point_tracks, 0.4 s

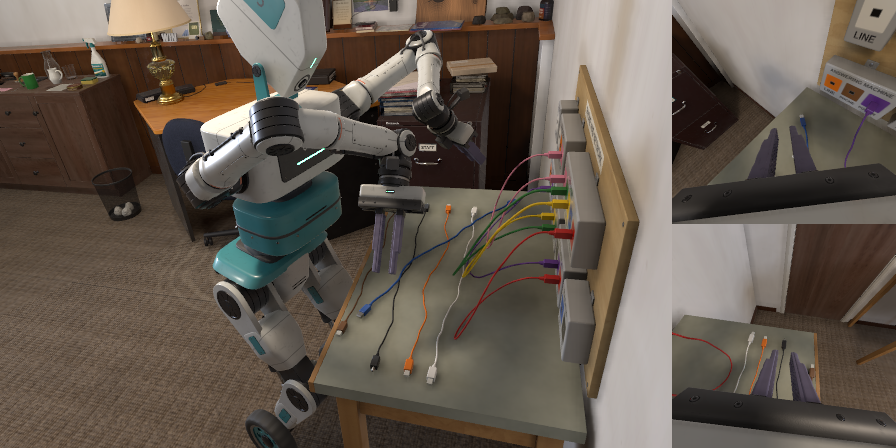R 98 88 1005, -12 98 -15, -94 -7 32, 22. L 394 -187 1396, 65 41 65, 51 40 -76, 22. Base. Camera 769, -11 -85 -52
0: (389.9, 208.3, 1.022)
1: (393.8, 267.5, 0.998)
2: (373.5, 265.5, 1.011)
10: (454.5, 134.0, 1.318)
11: (481.1, 158.5, 1.380)
12: (470.2, 154.1, 1.412)
base: (0.000, 0.000, 0.000)

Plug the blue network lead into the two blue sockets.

0: (381.9, 217.1, 1.080)
1: (374.6, 273.0, 1.061)
2: (358.0, 267.8, 1.083)
10: (475.0, 151.9, 1.347)
11: (500.1, 174.7, 1.410)
12: (488.9, 170.2, 1.442)
